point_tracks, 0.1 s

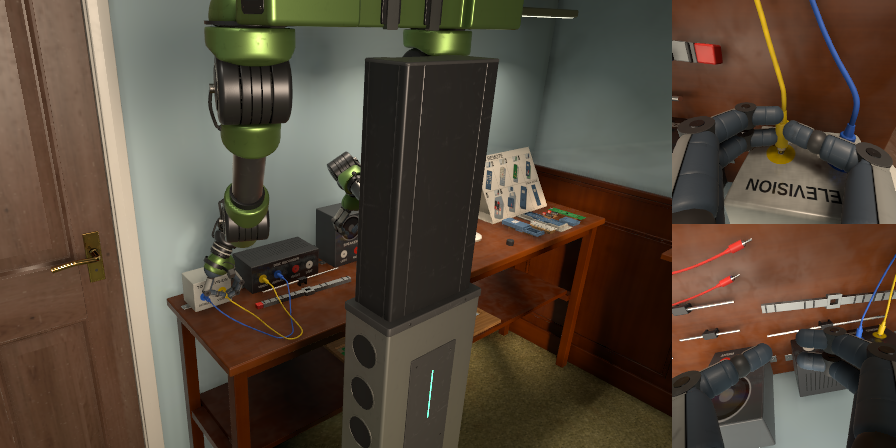R 41 31 1643, -17 90 40, -81 10 -57, 20, tips 0 -19 130, 12 19 131, -12 18 131. L -329 221 1556, 9 90 42, -83 30 -47, 1, tips 0 8 126, 12 -9 130, -12 -12 131. Base. Camera 820, 2 -93 -37
0: (354.8, 197.7, 1.595)
1: (353.0, 231.9, 1.654)
2: (342.8, 233.4, 1.631)
3: (0.000, -0.019, 0.130)
4: (0.012, 0.019, 0.131)
5: (-0.012, 0.018, 0.131)
10: (217.9, 261.9, 1.505)
11: (222.0, 298.0, 1.551)
12: (228.5, 295.4, 1.561)
13: (0.000, 0.008, 0.126)
14: (0.012, -0.009, 0.130)
15: (-0.012, -0.012, 0.131)
base: (0.000, 0.000, 0.000)

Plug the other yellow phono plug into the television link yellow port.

0: (354.9, 197.7, 1.594)
1: (353.1, 231.9, 1.654)
2: (342.9, 233.4, 1.631)
3: (0.000, -0.020, 0.129)
10: (215.8, 258.8, 1.513)
11: (218.9, 293.2, 1.567)
12: (225.1, 290.8, 1.576)
13: (0.000, -0.013, 0.108)
14: (0.012, 0.011, 0.117)
15: (-0.012, 0.011, 0.116)
